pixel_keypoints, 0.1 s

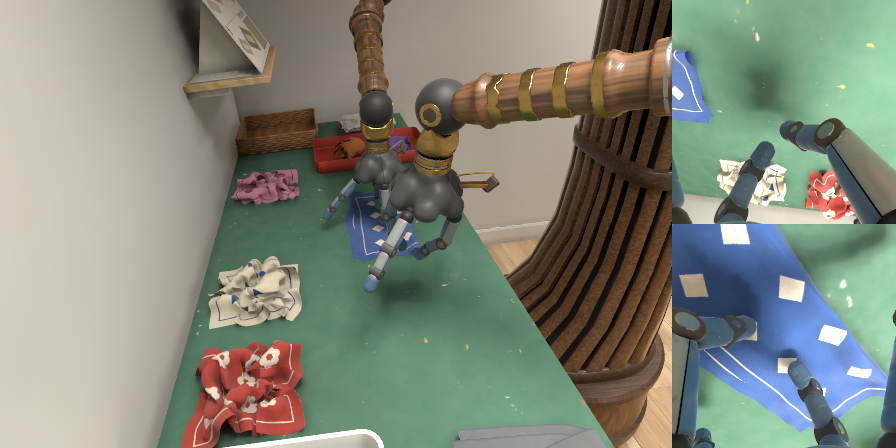R 123 -28 1185, 11 85 51, 8 51 -86, 53, tips 0 -52 179, 144 0 159, 0 20 179, -146 0 157. L 150 48 836, -3 78 62, 76 42 -49, 17, tips 0 8 178, 146 0 157, 0 -29 179, -146 0 157. Base. Camera 644, -10 -84 -52

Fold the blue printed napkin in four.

R542427505543478501547496507t500500500i503499497m500499500r499500500 L588458501588544499569529502t500500500i500500500m501499501r500500500 B500500500
